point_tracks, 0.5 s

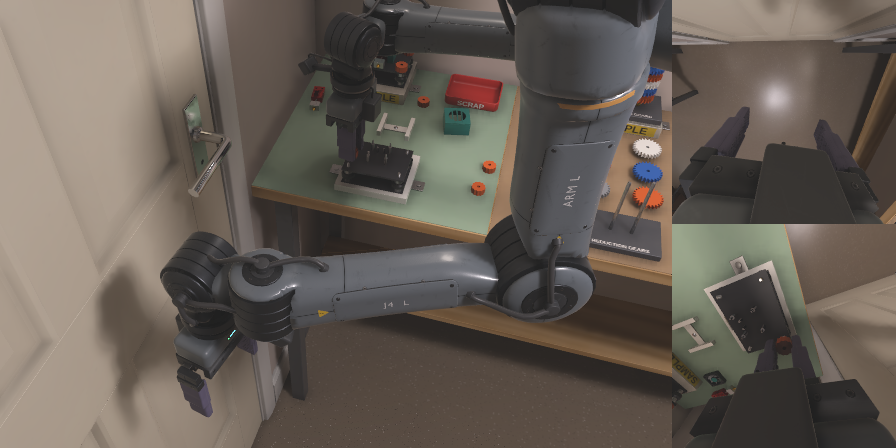R 26 -132 1177, 0 69 73, -43 66 -62, 24. L -145 196 893, 0 69 72, 47 -64 61, 94. Base. Camera 852, 0 -69 -72
0: (351.0, 88.3, 1.090)
1: (355.3, 139.0, 1.190)
2: (344.8, 153.8, 1.163)
10: (211.6, 318.7, 0.806)
11: (247.8, 340.4, 0.928)
12: (197.8, 407.7, 0.859)
base: (0.000, 0.000, 0.000)

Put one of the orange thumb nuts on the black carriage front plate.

0: (348.0, 98.1, 1.107)
1: (351.7, 148.2, 1.206)
2: (342.5, 161.2, 1.182)
10: (211.5, 318.6, 0.806)
11: (247.7, 340.2, 0.928)
12: (197.7, 407.6, 0.859)
